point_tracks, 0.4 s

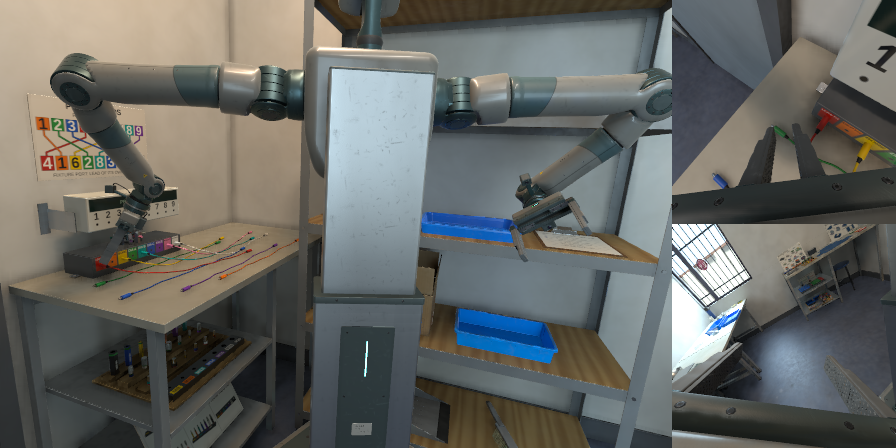R 499 43 829, -27 50 -83, -71 47 52, 128. L -700 104 1096, -49 87 -3, -41 -20 89, 27. Base. Camera 1235, 4 -98 -20
0: (541.4, 216.5, 0.928)
1: (586.7, 226.6, 0.790)
2: (520.6, 255.4, 0.867)
10: (125.0, 222.8, 1.099)
11: (106.1, 254.9, 1.117)
12: (103.7, 259.4, 1.075)
base: (0.000, 0.000, 0.000)

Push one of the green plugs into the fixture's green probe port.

10: (121.9, 230.1, 1.103)
11: (100.4, 264.0, 1.101)
12: (103.7, 268.2, 1.068)
